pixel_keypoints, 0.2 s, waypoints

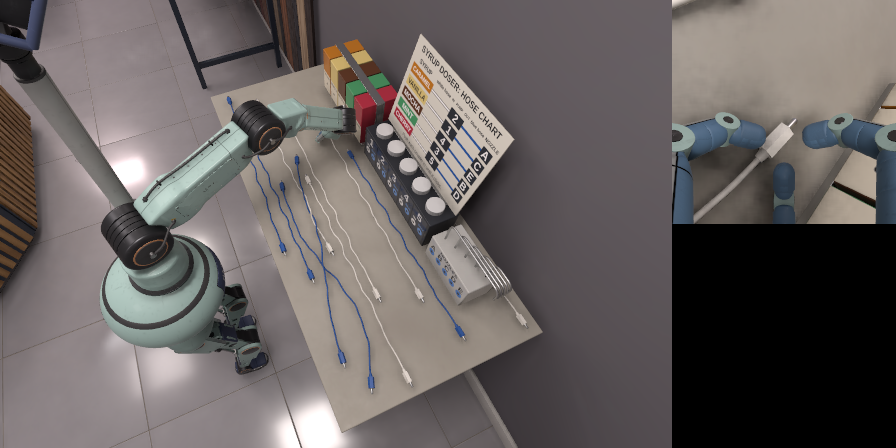R -37 -356 1427, -25 -15 96, 64 -77 5, 32, tips 0 -24 132, 21 12 133, -21 12 133. Base. Camera 1086, -1 -49 -87

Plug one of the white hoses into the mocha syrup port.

R497355508486365507493353507t500500500i500501500m500501500
